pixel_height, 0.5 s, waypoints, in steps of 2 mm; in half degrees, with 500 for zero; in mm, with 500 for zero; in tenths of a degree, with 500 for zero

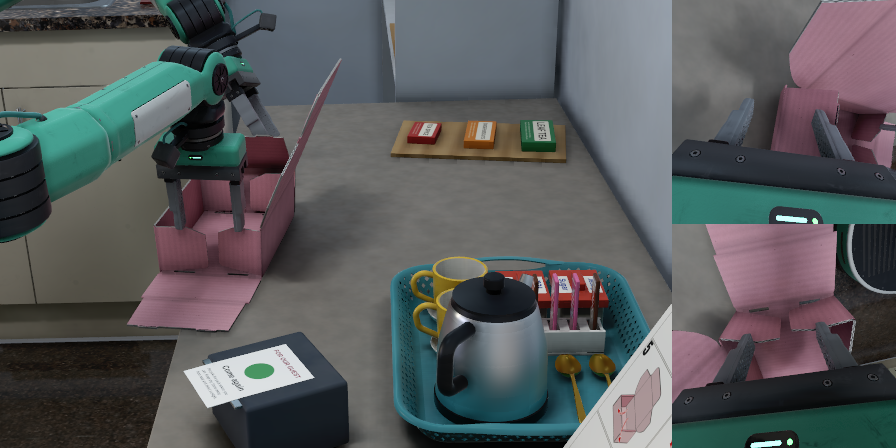R -188 579 1331, 2 99 12, -99 0 16, 71. L -125 538 1566, 49 81 -33, -14 -31 -94, 67. Base. Camera 1460, -1 41 91, 100 3 0

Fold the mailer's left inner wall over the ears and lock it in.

R208231433499500502502 L265134460501500499501 B500500500
